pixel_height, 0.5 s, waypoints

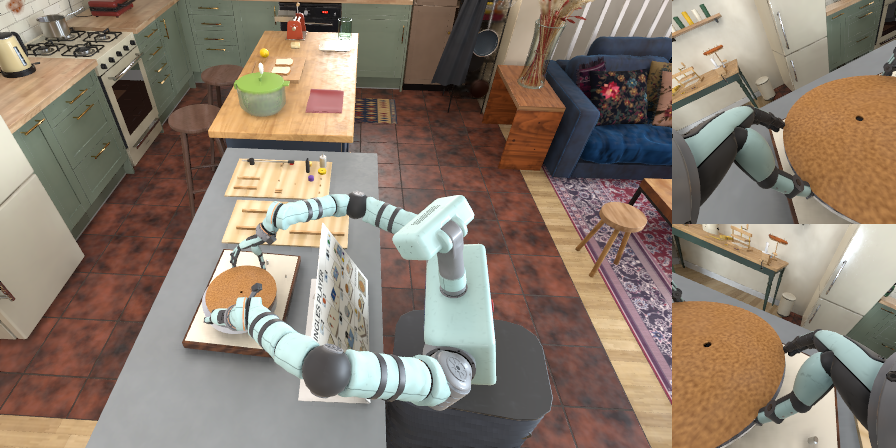R -268 968 854, -6 91 -41, -98 2 19, 81, tips 9 -10 101, 19 82 106, 6 89 106. L -289 969 657, 4 91 41, 100 -2 -4, 81, tips 10 8 102, 20 -83 106, 6 -90 105. Base. Camera 1089, 1 68 74, 100 -1 0

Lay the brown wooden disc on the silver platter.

R244266121499499500487t504504501i503492502m500500500 L226317119500501500486t507498500i504507501m500500500 B500500500
